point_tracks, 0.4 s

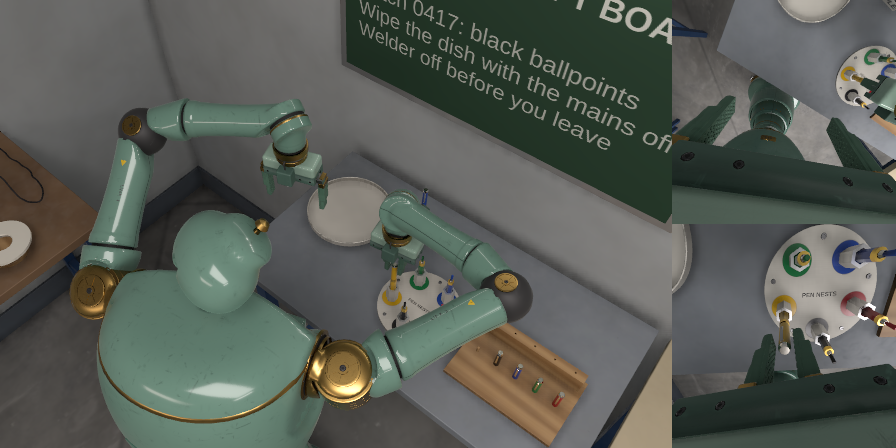R 137 100 1394, 2 62 79, 86 39 -33, 22. L -84 -62 1270, 3 61 79, 93 27 -24, 110. Base. Camera 2166, -3 -61 -79
0: (396.6, 234.8, 1.300)
1: (385.6, 262.0, 1.401)
2: (401.8, 269.4, 1.387)
10: (290.7, 154.5, 1.175)
11: (323.9, 202.0, 1.255)
12: (267.9, 186.4, 1.286)
base: (0.000, 0.000, 0.000)

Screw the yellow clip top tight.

0: (396.1, 234.9, 1.300)
1: (384.3, 265.6, 1.395)
2: (402.4, 266.1, 1.393)
10: (290.6, 154.6, 1.175)
11: (323.8, 202.1, 1.254)
12: (267.8, 186.4, 1.286)
